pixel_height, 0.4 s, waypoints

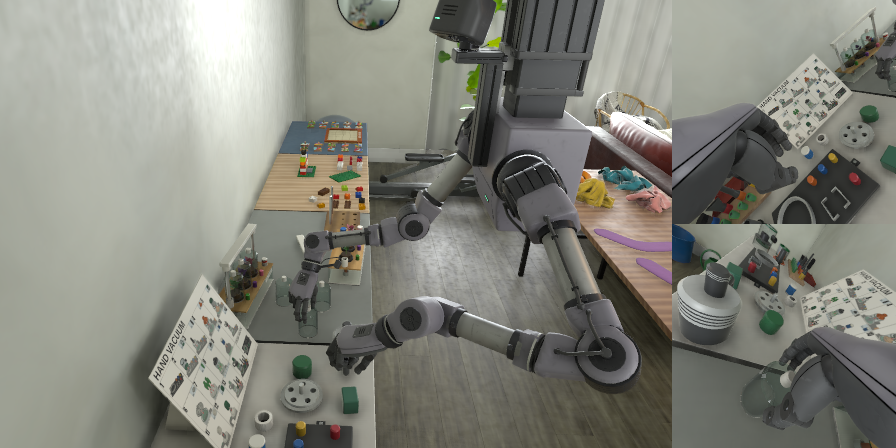R -81 1012 1315, 0 100 0, -39 0 -92, 61, tips 15 6 124, 24 83 125, 5 82 126, -11 40 66, -27 38 59. L 38 769 820, -16 99 5, 94 17 -30, 23, tips 15 -28 124, 22 -66 125, 5 -66 125, -11 -40 66, -27 -38 60. Base. Camera 1092, 1 46 89, 100 -1 0

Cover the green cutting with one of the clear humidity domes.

R307305105500500500482t500515500i500494500m500495499r500500496l500500497 L349364322500500500501t500500500i500501500m500500500r500500500l500500500 B500500500
